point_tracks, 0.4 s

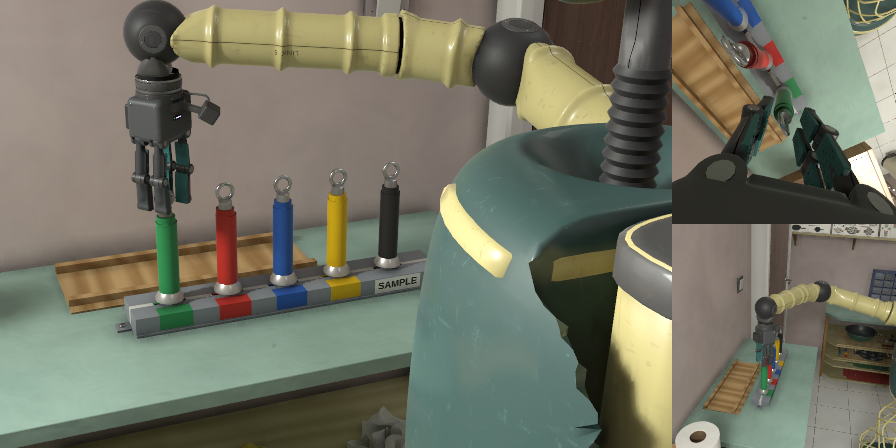R -245 -43 1420, -2 92 38, -43 34 -84, 38. Base. Camera 709, 2 -92 -38
0: (159.2, 111.7, 1.374)
1: (174.6, 186.8, 1.445)
2: (151.4, 199.5, 1.396)
base: (0.000, 0.000, 0.000)

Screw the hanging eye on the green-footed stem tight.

0: (159.0, 111.7, 1.375)
1: (170.6, 186.0, 1.447)
2: (155.7, 200.0, 1.395)
